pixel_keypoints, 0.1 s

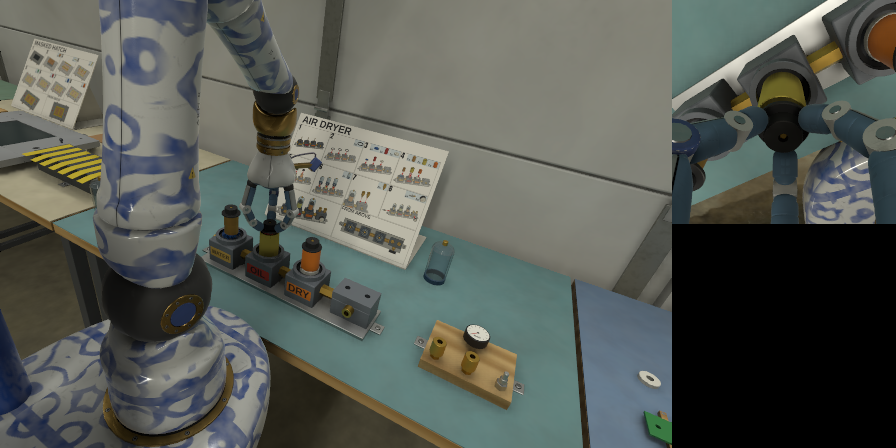R -132 -4 738, -13 87 48, 2 49 -87, 26, tips 0 -21 146, 19 9 146, -18 11 146. Base. Camera 510, 13 -87 -48

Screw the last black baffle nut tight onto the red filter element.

R436412501435487507432507494t500495501i504505501m495502501 B500500500
